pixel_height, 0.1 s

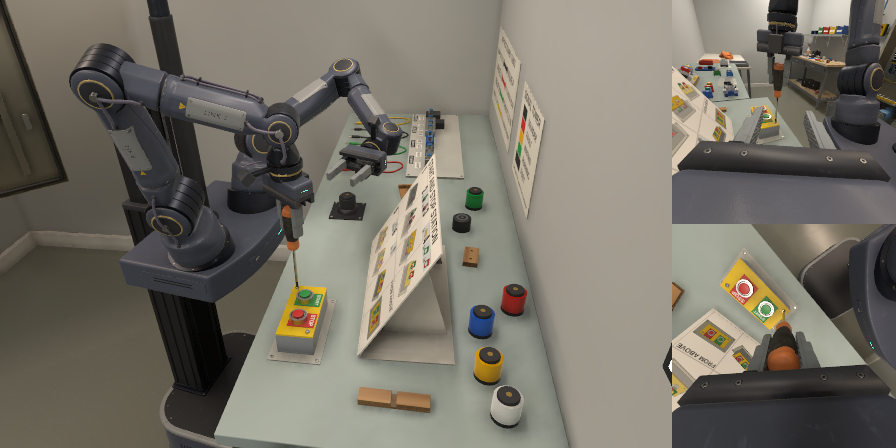R -116 554 898, 0 100 0, -66 0 75, 32. L -8 539 1092, -55 8 -83, -83 0 55, 56. Base. Camera 769, -2 52 85, 100 4 0

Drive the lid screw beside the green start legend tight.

R291228212500550501468 L341177230500500500500 B500500500
